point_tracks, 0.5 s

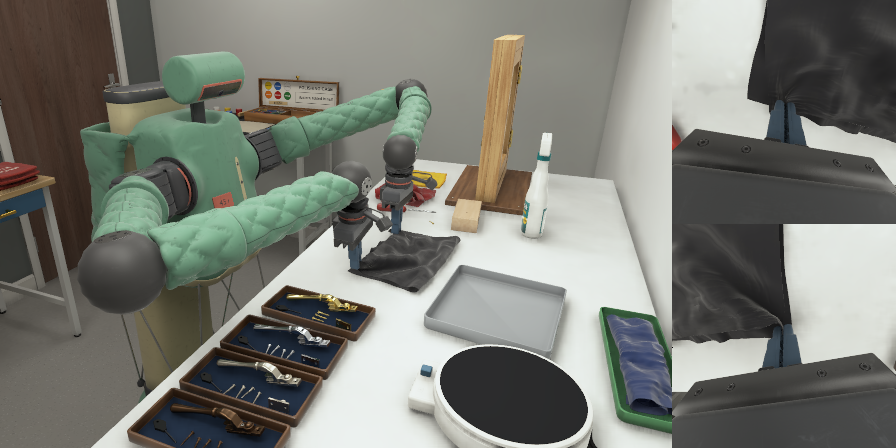R 46 89 1161, 7 85 52, -44 50 -75, 2. L 162 12 1345, 0 92 39, -45 35 -82, 3. Base. Camera 558, 0 -92 -39
0: (352.0, 216.9, 1.098)
1: (356.7, 258.7, 1.169)
2: (352.8, 263.9, 1.152)
10: (397.4, 184.7, 1.299)
11: (393.8, 228.8, 1.336)
12: (396.8, 225.8, 1.354)
base: (0.000, 0.000, 0.000)

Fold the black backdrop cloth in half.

0: (352.2, 216.8, 1.100)
1: (353.9, 258.8, 1.171)
2: (352.3, 263.8, 1.154)
10: (397.3, 185.1, 1.301)
11: (393.1, 229.3, 1.337)
12: (396.4, 226.0, 1.358)
